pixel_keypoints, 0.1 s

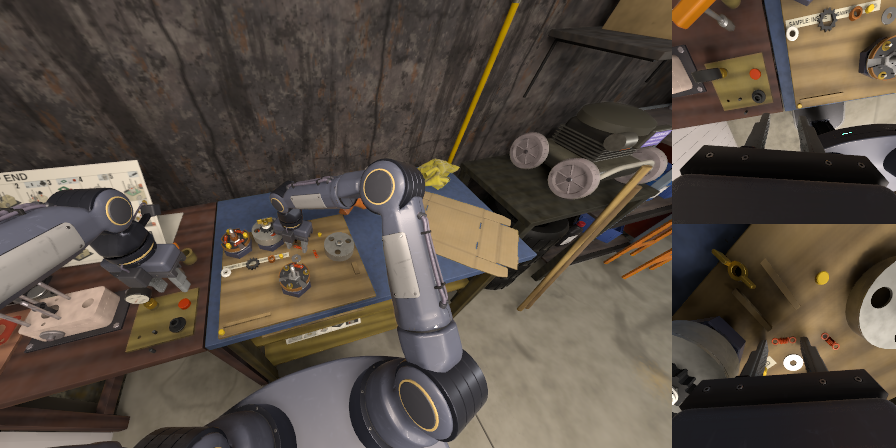R -132 78 791, 0 67 74, 95 23 -21, 46. L -353 133 502, 0 67 74, 100 -1 1, 40. Base. Camera 666, 0 -67 -74

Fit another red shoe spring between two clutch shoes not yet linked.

R456497500454530498467536503 L302542500 B500500500
